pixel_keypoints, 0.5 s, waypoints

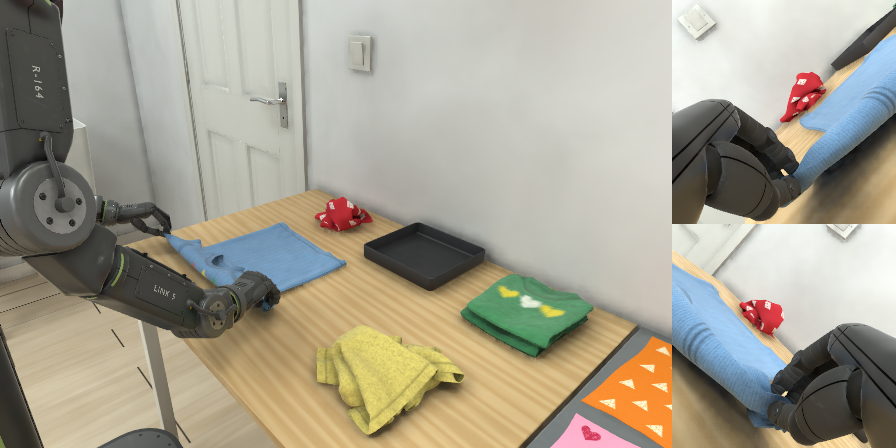R -146 149 913, 24 53 81, 32 -83 45, 0, tips 12 38 102, 18 49 105, 3 50 105, -10 44 102, -24 45 92. L -427 23 1188, 55 66 51, -77 64 0, 0, tips 12 -38 102, 18 -48 105, 3 -46 104, -10 -42 102, -24 -44 92. Base. Camera 1311, -1 -91 -42

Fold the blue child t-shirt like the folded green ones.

R401567506419628495427603505t501487502i499503500m500502501r500508500l500508500 L295460500322519500335507501t501512503i499495500m500494501r500489500l500491500 B500500500
